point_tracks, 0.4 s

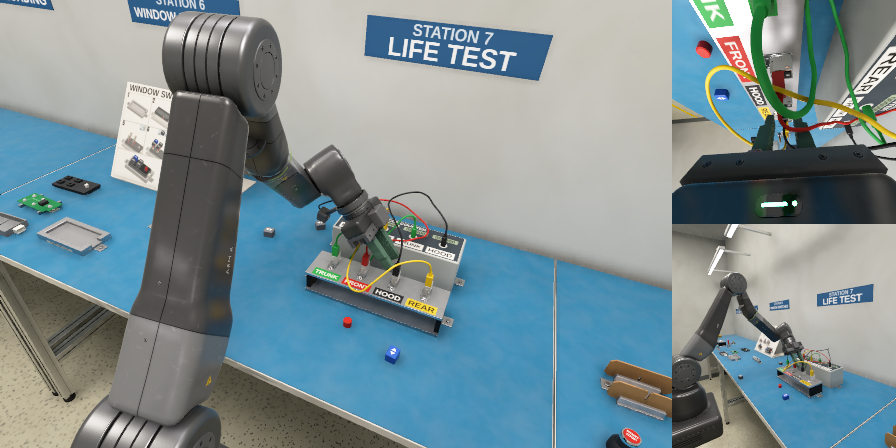R 112 71 834, 56 80 24, 41 -51 75, 26. Base. Camera 1498, 4 -82 -57
0: (357.9, 210.9, 0.806)
1: (385.8, 264.1, 0.817)
2: (392.8, 251.3, 0.851)
base: (0.000, 0.000, 0.000)

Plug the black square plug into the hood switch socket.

0: (353.3, 176.6, 0.736)
1: (378.6, 234.4, 0.770)
2: (385.9, 219.7, 0.801)
